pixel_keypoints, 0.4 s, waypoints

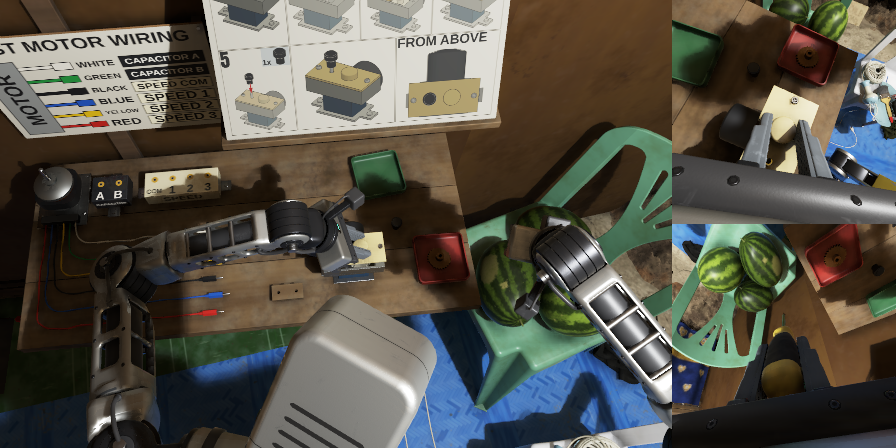R 311 31 900, 15 -4 99, -97 -21 14, 29. L 43 38 1039, 55 18 82, 30 87 -39, 26. Base. Camera 1860, 0 -41 -91

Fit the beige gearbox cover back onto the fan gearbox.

R715538500711532500685524499 L485516509526546510520519506 B500500500
